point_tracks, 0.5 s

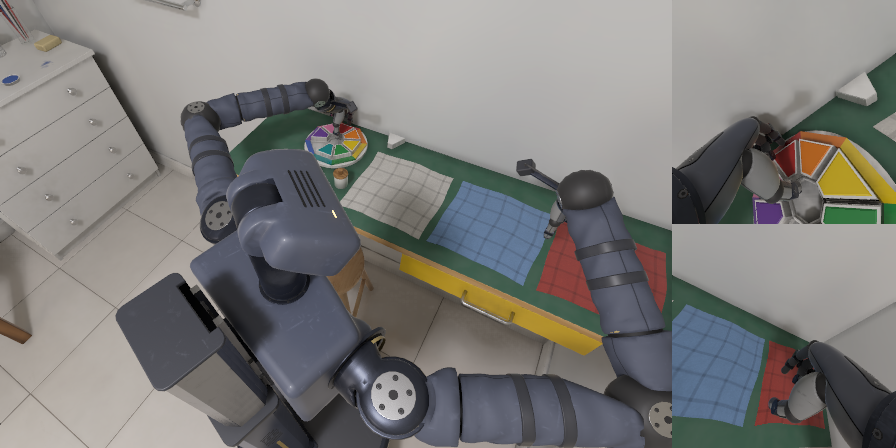R 463 3 780, 5 60 80, 74 -56 38, 25, tips 15 19 125, 15 75 126, 7 44 74, -10 40 66, -21 39 60. L 25 -312 1207, 6 58 81, -51 72 -47, 40, tips 15 -9 124, 15 -84 125, 6 -44 74, -10 -40 66, -21 -39 59. Base. Camera 1643, -5 -60 -80
0: (582.6, 185.5, 0.685)
1: (549.3, 230.6, 0.771)
2: (560.4, 218.6, 0.789)
3: (0.015, 0.019, 0.125)
4: (0.015, 0.075, 0.126)
5: (0.007, 0.044, 0.074)
6: (-0.010, 0.040, 0.066)
7: (-0.021, 0.039, 0.060)
10: (340.8, 95.7, 1.109)
11: (337.9, 132.8, 1.193)
12: (347.1, 121.9, 1.221)
13: (0.015, -0.009, 0.124)
14: (0.015, -0.084, 0.125)
15: (0.006, -0.044, 0.074)
16: (-0.010, -0.040, 0.066)
17: (-0.021, -0.039, 0.059)
base: (0.000, 0.000, 0.000)

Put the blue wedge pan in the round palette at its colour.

0: (582.7, 185.5, 0.684)
1: (549.3, 230.7, 0.771)
2: (560.5, 218.6, 0.789)
5: (0.007, 0.044, 0.073)
10: (344.9, 87.5, 1.065)
11: (338.8, 125.2, 1.153)
12: (350.8, 115.0, 1.178)
14: (0.015, -0.085, 0.125)
15: (0.006, -0.043, 0.074)
16: (-0.010, -0.041, 0.065)
